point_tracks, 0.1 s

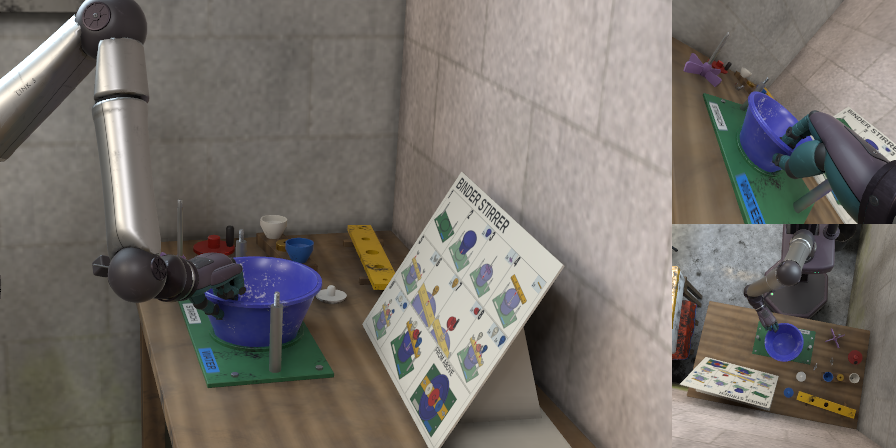R -172 127 1679, 27 69 67, 43 -71 56, 0, tips 18 38 124, 23 52 126, 7 53 125, -11 43 56, -22 42 51. Base. Camera 746, 4 -95 -32
0: (193.3, 253.4, 1.598)
1: (218.3, 311.6, 1.673)
2: (224.7, 301.7, 1.684)
3: (0.018, 0.038, 0.124)
4: (0.023, 0.052, 0.126)
5: (0.007, 0.053, 0.125)
6: (-0.011, 0.043, 0.056)
7: (-0.022, 0.042, 0.051)
base: (0.000, 0.000, 0.000)

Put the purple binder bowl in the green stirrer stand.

0: (193.1, 252.7, 1.598)
1: (217.5, 311.9, 1.672)
2: (225.3, 299.9, 1.685)
3: (0.018, 0.035, 0.124)
4: (0.023, 0.056, 0.126)
5: (0.007, 0.056, 0.125)
7: (-0.021, 0.042, 0.051)
